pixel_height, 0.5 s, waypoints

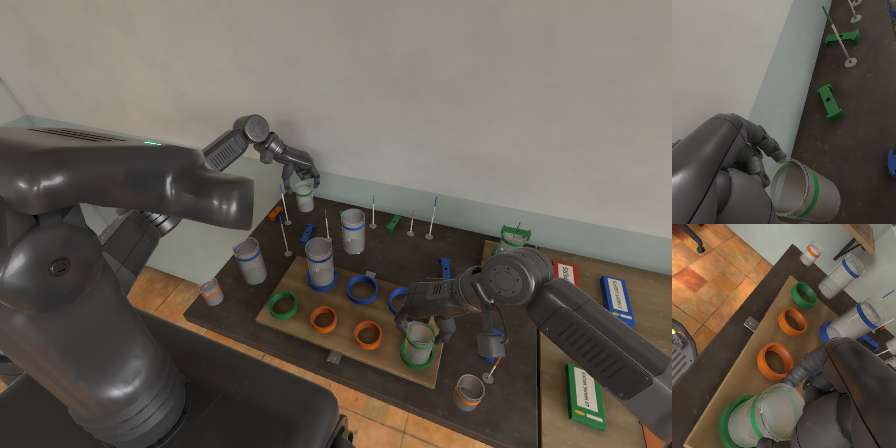R 121 562 311, 0 100 0, -92 0 39, 29, tips 15 16 124, 15 75 125, 6 45 62, -10 42 56, -22 42 51. L -128 570 783, 0 100 0, -96 0 -29, 40, tips 15 -9 124, 15 -84 125, 6 -44 74, -10 -40 66, -21 -39 60. Base. Camera 652, -4 68 74, 100 6 0

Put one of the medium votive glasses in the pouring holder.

R419332090500500500502t500499500i500502500m500500500r500500500l500500500 L302187080499500500490t500493500i500507500m500500500r500500499l500500500 B499500500
